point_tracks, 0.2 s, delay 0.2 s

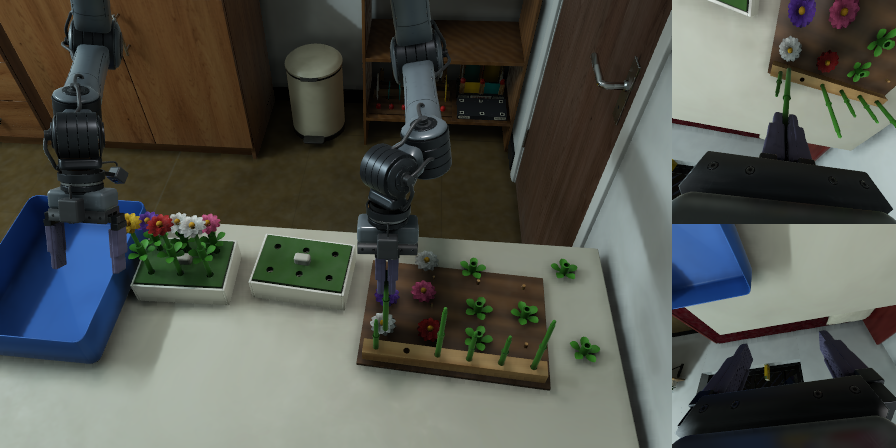R -408 63 956, -3 97 26, 99 6 -11, 94. L 85 101 974, 2 87 49, 100 2 -8, 8. Base. Camera 1787, -5 -65 -76
0: (81.9, 189.6, 0.925)
1: (55.3, 258.6, 0.962)
2: (120.5, 263.4, 0.949)
10: (386.9, 220.9, 0.915)
11: (393.7, 283.2, 0.973)
12: (377.2, 282.8, 0.975)
base: (0.000, 0.000, 0.000)

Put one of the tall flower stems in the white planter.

0: (81.9, 189.5, 0.925)
1: (55.4, 258.5, 0.962)
2: (120.6, 263.3, 0.949)
10: (339.2, 190.5, 0.945)
11: (344.9, 253.4, 1.003)
12: (329.6, 251.2, 1.008)
